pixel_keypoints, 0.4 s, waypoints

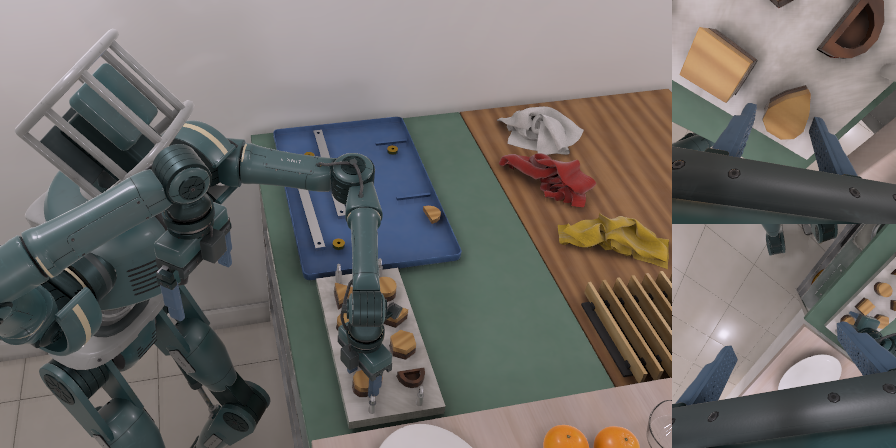R -199 89 1075, 0 73 68, 47 -60 65, 110. L 52 302 1415, -1 73 68, 57 56 -60, 59. Base. Camera 1239, 0 -73 -68

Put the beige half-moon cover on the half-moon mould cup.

L530658499541738497515694500 B500500500
